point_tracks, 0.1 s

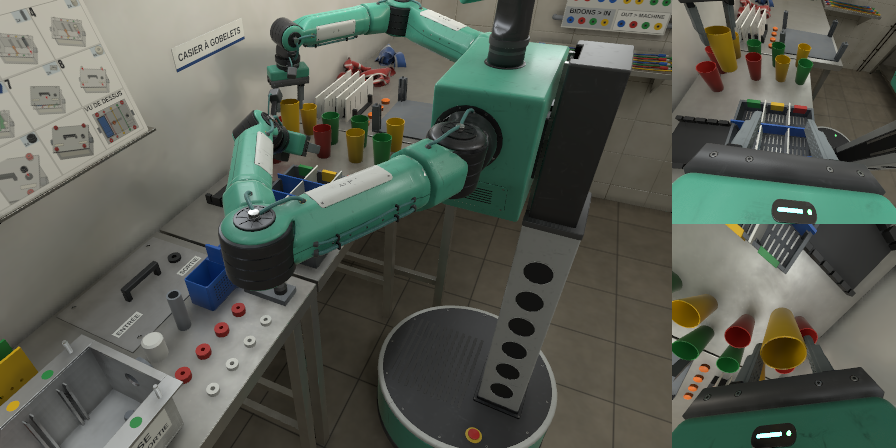R -139 -350 1373, -4 73 68, -93 22 -30, 57. L -82 -192 1139, 40 -3 92, 88 28 -38, 64. Base. Camera 1618, -4 -79 -61
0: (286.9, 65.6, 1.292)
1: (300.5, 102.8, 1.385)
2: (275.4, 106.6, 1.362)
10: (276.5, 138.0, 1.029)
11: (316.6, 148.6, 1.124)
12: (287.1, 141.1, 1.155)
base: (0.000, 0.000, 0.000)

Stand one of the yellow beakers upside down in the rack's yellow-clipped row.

0: (291.0, 62.5, 1.292)
1: (303.0, 103.5, 1.370)
2: (279.8, 105.1, 1.350)
10: (275.0, 139.9, 1.039)
11: (316.3, 141.9, 1.130)
12: (286.8, 135.1, 1.161)
